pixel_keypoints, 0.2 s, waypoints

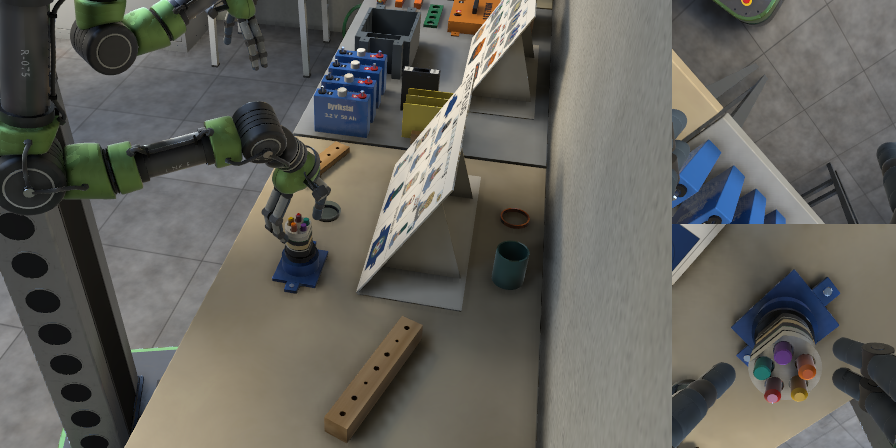R -68 -3 1331, 0 77 64, -76 42 -50, 67, tips 0 -43 145, 12 42 147, -12 41 147. L -214 -400 1684, 0 77 63, -58 -52 63, 126, tips 0 75 145, 12 -74 147, -12 -74 147. Base. Camera 1802, 0 -77 -64

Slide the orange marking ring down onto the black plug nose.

R459391484481459486441490482t500500500i500501500m500501500 L402165500392223500423258500 B500500500
